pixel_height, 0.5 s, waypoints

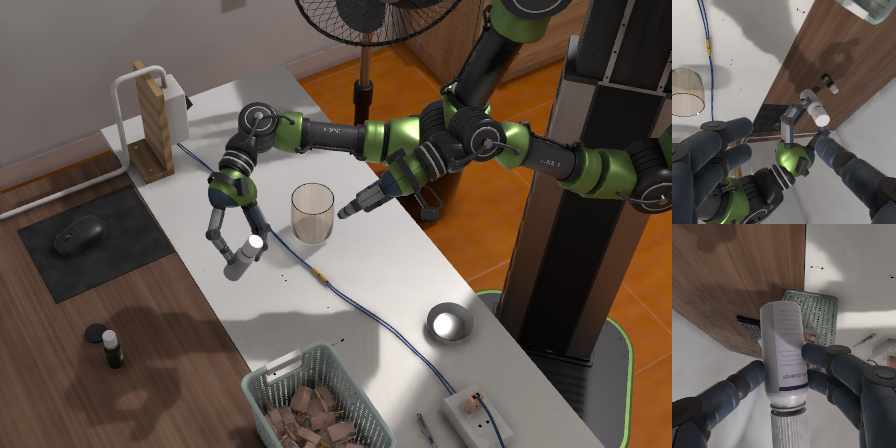R -126 1358 1065, 16 62 -77, 82 35 45, 26, tips 0 -21 144, 12 21 146, -12 22 146. L 74 1230 1073, -65 76 8, -55 -39 -74, 50, tips 0 34 146, 12 -33 147, -12 -33 147. Camera 1593, 2 77 64, 100 -3 0

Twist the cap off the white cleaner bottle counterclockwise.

R312243230524464525485t500526488i500477491m500476490 L361220312490512501501t500500500i500500500m500500500
